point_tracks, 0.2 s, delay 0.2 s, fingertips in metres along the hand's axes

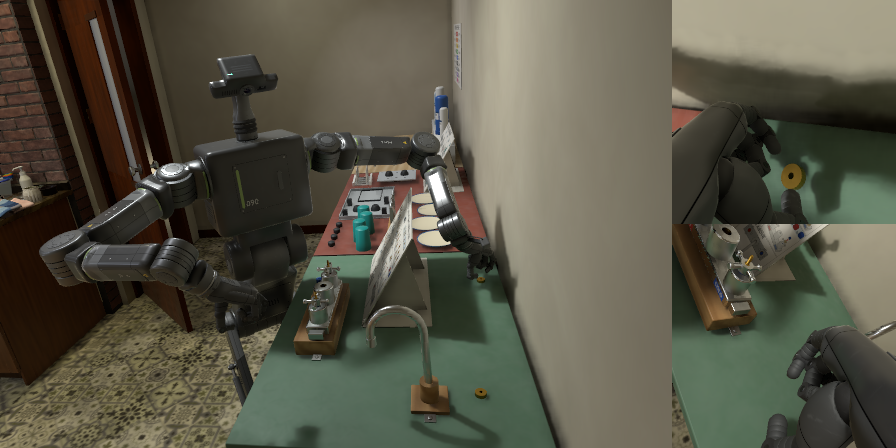R -195 219 996, 11 92 36, 87 -27 41, 23, tips 16 21 107, 17 73 108, 6 44 74, -10 40 66, -21 39 60. L 452 162 1450, 11 93 36, -82 29 -49, 23, tips 17 -21 106, 17 -73 108, 6 -44 74, -10 -41 66, -21 -39 60. Base. Camera 747, -11 -92 -36
0: (233.0, 276.1, 0.952)
1: (234.1, 329.3, 0.987)
2: (253.1, 322.1, 1.004)
3 thumb: (0.016, 0.021, 0.107)
4 index: (0.017, 0.073, 0.108)
5 middle: (0.006, 0.044, 0.074)
6 ring: (-0.010, 0.040, 0.066)
7 little: (-0.021, 0.039, 0.060)
10: (480.2, 240.0, 1.407)
11: (475.5, 277.6, 1.440)
12: (484.7, 272.9, 1.461)
13 thumb: (0.017, -0.021, 0.106)
14 index: (0.017, -0.073, 0.108)
15 middle: (0.006, -0.044, 0.074)
16 ring: (-0.010, -0.041, 0.066)
17 little: (-0.021, -0.039, 0.060)
base: (0.000, 0.000, 0.000)

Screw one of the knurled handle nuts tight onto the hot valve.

0: (232.9, 276.0, 0.952)
1: (234.0, 329.3, 0.987)
2: (253.1, 322.1, 1.005)
3 thumb: (0.016, 0.020, 0.107)
4 index: (0.017, 0.073, 0.107)
5 middle: (0.007, 0.044, 0.074)
6 ring: (-0.010, 0.040, 0.067)
10: (479.4, 246.3, 1.419)
11: (474.7, 283.4, 1.452)
12: (483.9, 278.6, 1.473)
13 thumb: (0.016, -0.021, 0.106)
16 ring: (-0.010, -0.041, 0.065)
